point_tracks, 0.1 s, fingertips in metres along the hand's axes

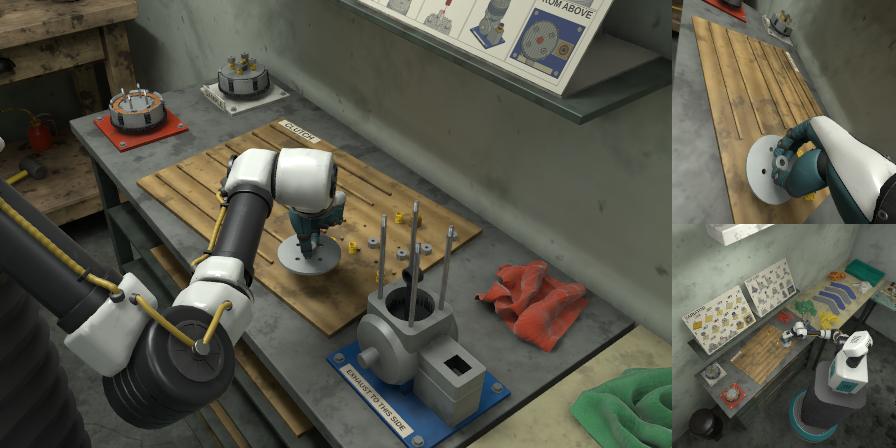R -43 32 1065, 0 79 62, 8 -61 79, 13, tips 15 32 124, 24 59 125, 7 61 125, -10 43 56, -22 41 51. Base. Camera 759, 0 -79 -61
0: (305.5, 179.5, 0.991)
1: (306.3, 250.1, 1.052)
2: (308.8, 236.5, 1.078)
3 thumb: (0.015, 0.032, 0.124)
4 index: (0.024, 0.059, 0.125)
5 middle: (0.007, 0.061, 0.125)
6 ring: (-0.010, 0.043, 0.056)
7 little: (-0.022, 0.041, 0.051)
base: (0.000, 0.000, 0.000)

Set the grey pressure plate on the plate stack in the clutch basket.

0: (316.3, 151.0, 0.995)
1: (316.8, 220.3, 1.061)
2: (318.3, 212.6, 1.077)
3 thumb: (0.017, 0.047, 0.119)
4 index: (0.023, 0.052, 0.122)
5 middle: (0.006, 0.052, 0.121)
7 little: (-0.021, 0.041, 0.051)
